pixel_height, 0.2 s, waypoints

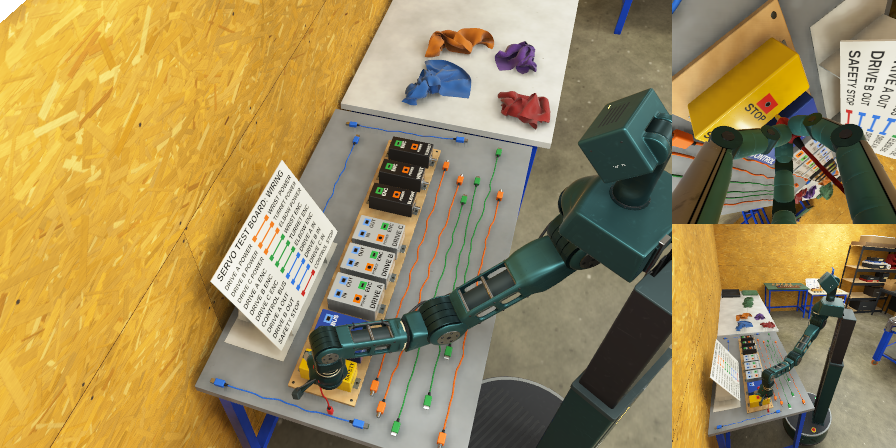R -101 1432 711, -13 80 59, -14 -60 79, 2, tips 0 -1 146, 12 7 152, -12 7 152. Base. Camera 1556, -4 78 62, 100 5 0

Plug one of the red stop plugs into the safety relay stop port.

R323358123500500500503t500505497i476486484m524486484 B500500500
